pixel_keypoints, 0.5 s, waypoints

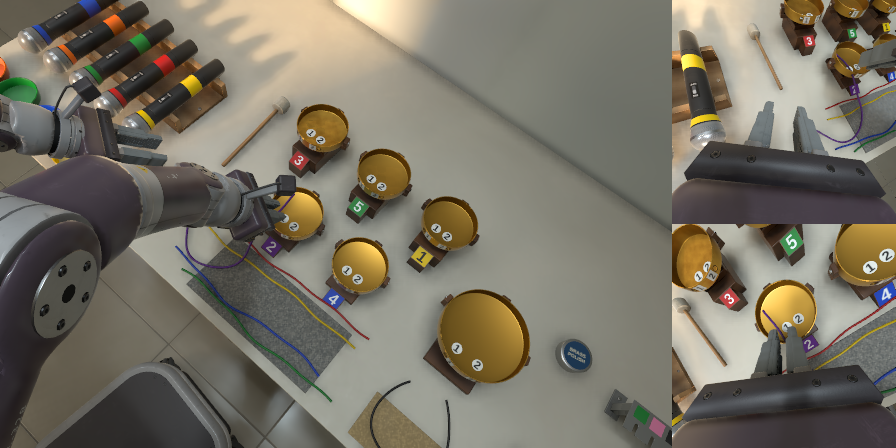R -108 -20 720, 30 7 95, 40 89 -19, 13. L -311 -125 723, 64 4 76, 36 87 -34, 30. Camera 749, 10 -40 -91

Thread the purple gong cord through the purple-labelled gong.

R437435494442460498448486496
